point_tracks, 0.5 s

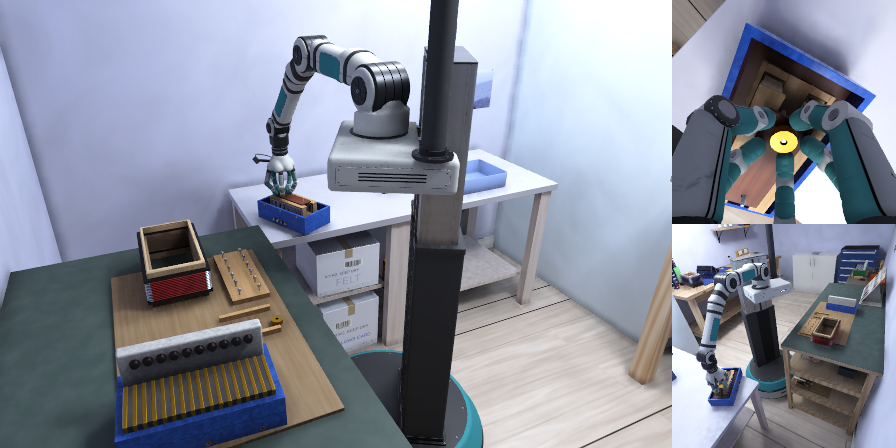R -205 -127 1934, 1 89 45, 92 -18 34, 33, tips 0 -26 145, 21 -8 145, 14 19 145, -13 19 145, -25 -7 145. Base. Camera 1510, -1 -90 -44
0: (279.5, 160.1, 1.880)
1: (274.8, 191.0, 1.925)
2: (287.9, 188.8, 1.943)
3: (0.000, -0.026, 0.145)
4: (0.021, -0.008, 0.145)
5: (0.014, 0.019, 0.145)
6: (-0.013, 0.019, 0.145)
7: (-0.025, -0.007, 0.145)
base: (0.000, 0.000, 0.000)

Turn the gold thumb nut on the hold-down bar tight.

0: (279.2, 154.8, 1.870)
1: (273.7, 186.1, 1.914)
2: (288.4, 183.7, 1.934)
3: (0.000, -0.026, 0.146)
4: (0.027, -0.008, 0.148)
5: (0.016, 0.022, 0.147)
6: (-0.017, 0.023, 0.148)
7: (-0.025, -0.008, 0.147)
